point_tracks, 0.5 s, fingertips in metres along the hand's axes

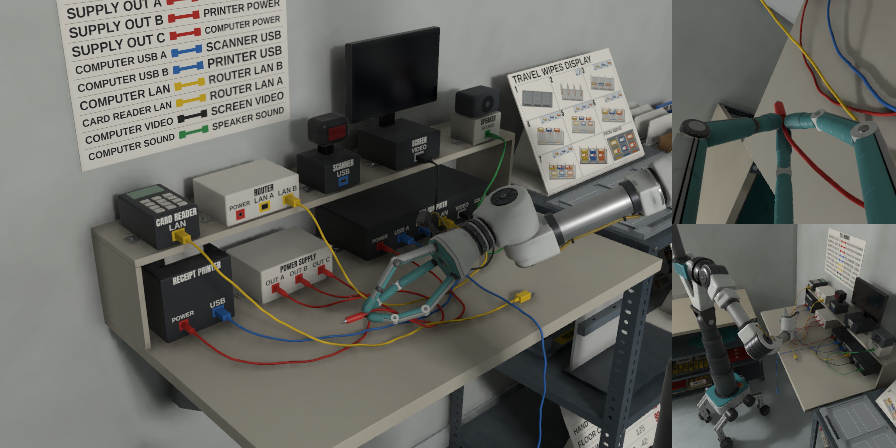R 56 141 1306, -82 55 -19, 37 75 55, 2, tips 0 -9 200, 7 3 200, -6 3 200. Base. Camera 1621, -1 -91 -42
0: (429.1, 268.8, 1.329)
1: (367.6, 305.5, 1.299)
2: (372.4, 315.1, 1.312)
3 thumb: (0.000, -0.009, 0.200)
4 index: (0.007, 0.003, 0.200)
5 middle: (-0.006, 0.003, 0.200)
base: (0.000, 0.000, 0.000)

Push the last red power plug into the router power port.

0: (421.0, 255.3, 1.274)
1: (346.9, 274.3, 1.281)
2: (351.0, 284.6, 1.289)
3 thumb: (0.000, -0.006, 0.200)
4 index: (0.000, 0.000, 0.197)
5 middle: (0.000, 0.000, 0.197)
